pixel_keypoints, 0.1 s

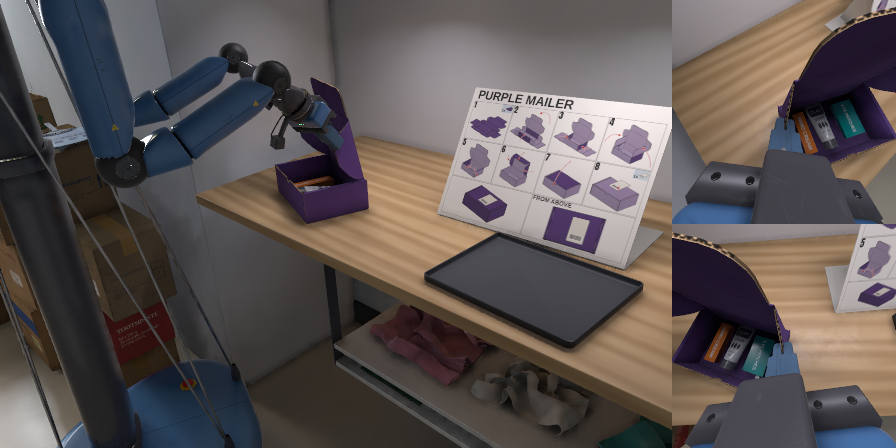R -1 -183 1258, 56 44 70, 72 16 -67, 2. L -98 -282 1490, 73 62 30, -8 50 -86, 2. Base. Camera 559, -9 -90 -43

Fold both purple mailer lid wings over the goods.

R456337516491379506494381509 L423305485460347494460345490 B500500500
